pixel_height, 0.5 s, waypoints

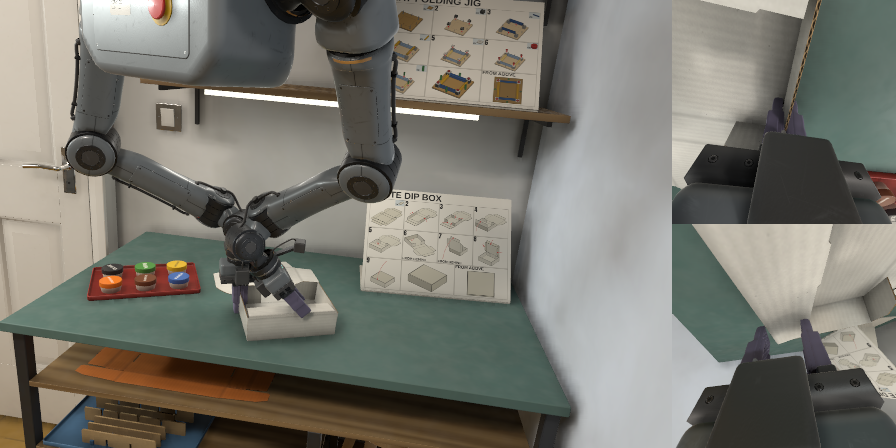R -38 531 1073, 58 77 26, -33 -7 94, 41. L -190 589 1156, 0 100 1, -96 0 -29, 6. Base. Camera 603, 2 30 96, 100 -8 0

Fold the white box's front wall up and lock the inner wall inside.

R300305071512488505503 L238305014500500500494 B500500500
